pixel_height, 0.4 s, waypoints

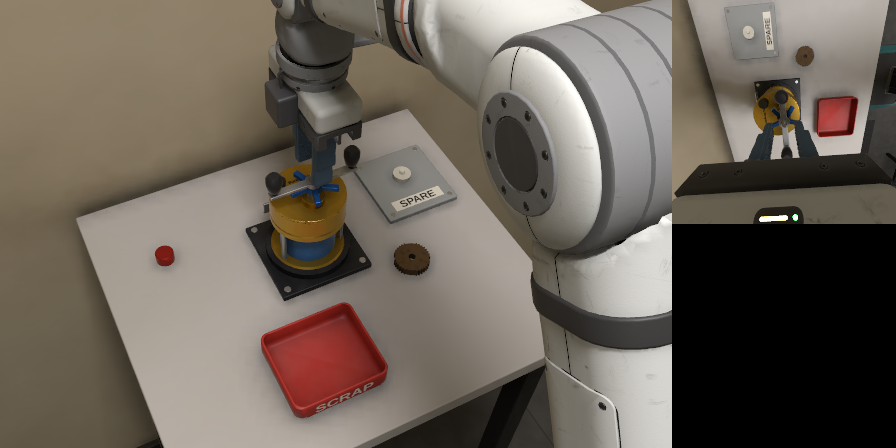R -6 597 579, 0 100 0, 46 0 -89, 30. Camera 763, 2 77 64, 100 -3 0

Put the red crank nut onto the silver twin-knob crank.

R246142195500451500504
